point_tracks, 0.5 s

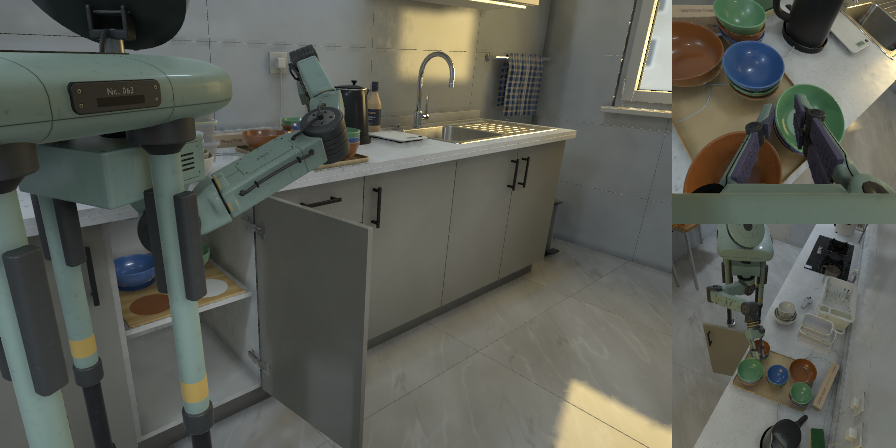R -52 -349 1454, 13 36 93, 98 -20 -6, 25. Base. Camera 1150, 2 -94 -34
0: (312.0, 89.2, 1.343)
1: (311.6, 114.5, 1.455)
2: (325.5, 111.4, 1.452)
base: (0.000, 0.000, 0.000)

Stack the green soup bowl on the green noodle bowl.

0: (312.4, 89.0, 1.348)
1: (312.4, 113.7, 1.461)
2: (326.3, 110.7, 1.458)
